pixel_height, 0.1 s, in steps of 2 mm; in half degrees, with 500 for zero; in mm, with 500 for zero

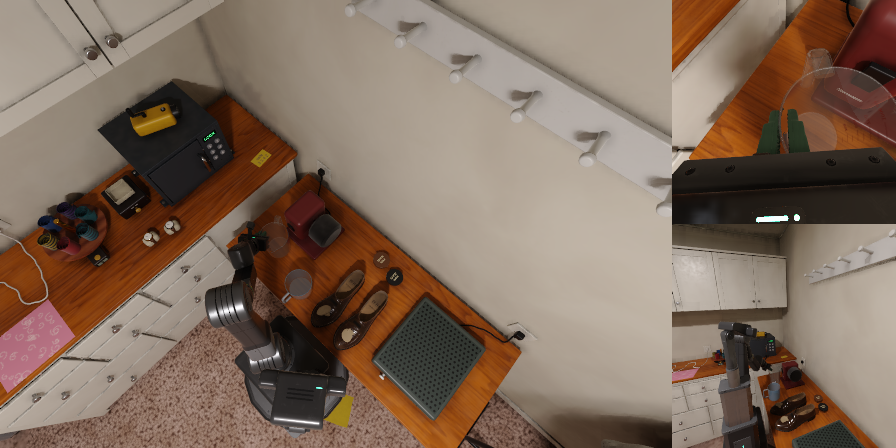R -294 1327 531, 14 74 65, 99 -7 -14, 8. Camera 1450, 1 92 40, 100 -1 0

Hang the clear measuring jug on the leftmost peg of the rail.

R261233063500500500492
